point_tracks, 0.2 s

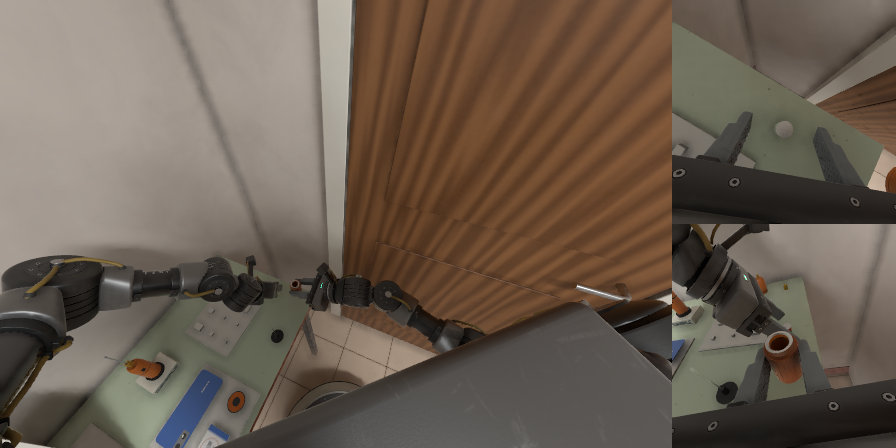R -125 201 708, -87 7 48, 29 -71 64, 31. L -233 217 772, 3 21 98, 100 5 -4, 70. Base. Camera 774, 0 -66 -75
0: (328.2, 289.3, 0.650)
1: (292.2, 293.9, 0.692)
2: (298.8, 279.5, 0.724)
10: (254.1, 288.5, 0.655)
11: (280.4, 286.7, 0.770)
12: (254.7, 285.0, 0.774)
base: (0.000, 0.000, 0.000)

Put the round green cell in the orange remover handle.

0: (328.2, 289.3, 0.650)
1: (294.3, 289.4, 0.702)
2: (296.9, 283.6, 0.715)
10: (254.1, 288.3, 0.655)
11: (274.6, 286.1, 0.771)
12: (260.3, 285.2, 0.773)
